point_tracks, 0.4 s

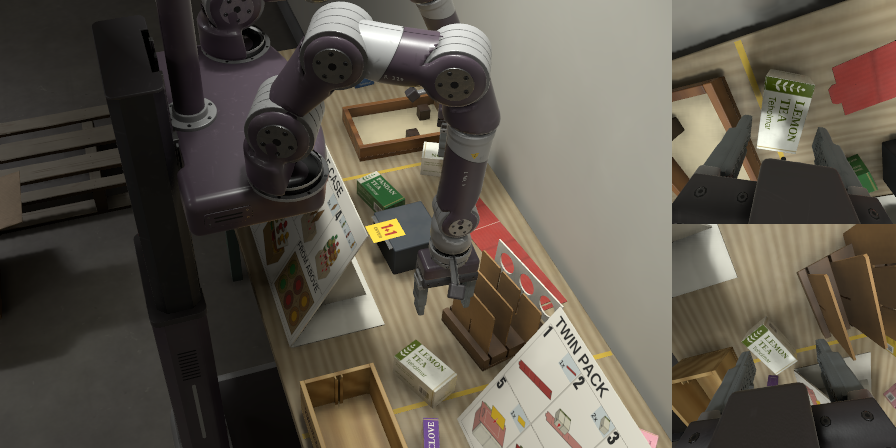R 187 136 1484, 0 70 72, 98 -15 15, 72. L 251 -190 1917, -1 71 71, -17 70 -70, 72. Base. Camera 1316, 0 -70 -71
0: (447.9, 254.8, 1.398)
1: (416.0, 304.7, 1.477)
2: (465.9, 296.1, 1.491)
10: (450.5, 96.8, 1.832)
11: (443.6, 152.5, 1.885)
12: (446.6, 127.0, 1.949)
base: (0.000, 0.000, 0.000)

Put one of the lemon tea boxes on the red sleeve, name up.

0: (434.3, 304.2, 1.405)
1: (409.5, 360.8, 1.470)
2: (447.4, 334.2, 1.511)
10: (449.9, 98.4, 1.835)
11: (443.4, 154.0, 1.888)
12: (446.4, 128.4, 1.952)
